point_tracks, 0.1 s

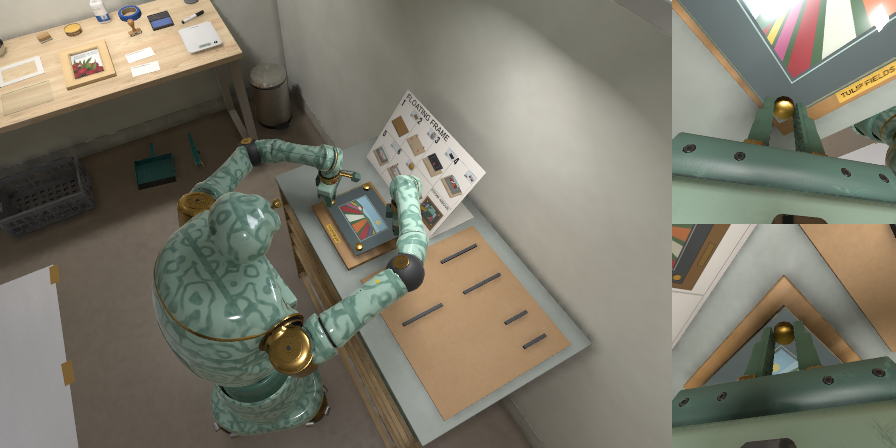R 200 13 1346, 1 54 84, -9 84 -54, 24. L -17 -82 1411, 3 55 84, -34 79 -51, 24. Base. Camera 1201, -2 -54 -84
0: (400.9, 205.9, 1.245)
1: (396.2, 221.4, 1.358)
2: (396.1, 232.7, 1.334)
10: (328.8, 176.6, 1.311)
11: (327.9, 204.1, 1.400)
12: (332.3, 194.3, 1.422)
base: (0.000, 0.000, 0.000)

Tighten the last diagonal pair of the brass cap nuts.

0: (400.9, 206.0, 1.246)
1: (397.9, 225.4, 1.350)
2: (394.8, 229.6, 1.342)
10: (328.4, 176.8, 1.311)
11: (327.6, 200.7, 1.409)
12: (332.0, 197.5, 1.415)
